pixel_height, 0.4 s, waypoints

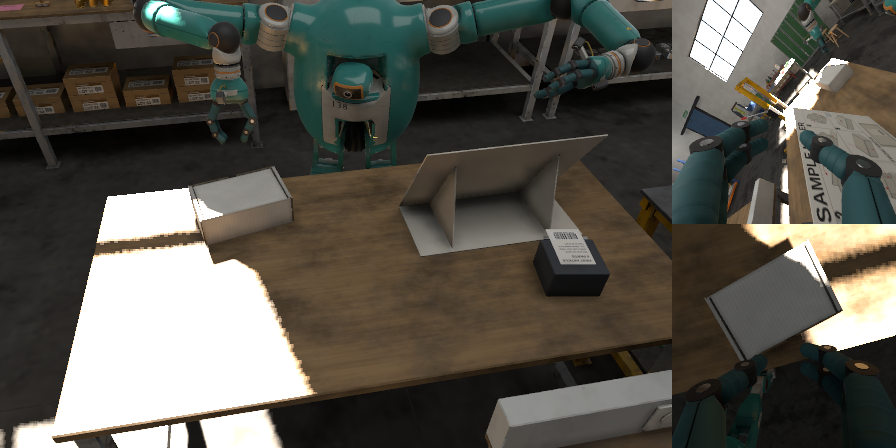R -260 710 1148, -1 98 -21, -100 0 5, 35, tips 0 -27 145, 12 26 147, -12 26 147. L 454 540 1064, -93 15 -35, -8 82 57, 34, tips 0 26 145, 12 -25 146, -12 -25 147. Base. Camera 902, 0 66 75, 100 0 0

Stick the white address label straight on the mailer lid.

R232135192502500500501t500500500i500500500m500501500 L546087361500500500499t500500500i500500500m500500500 B517559472
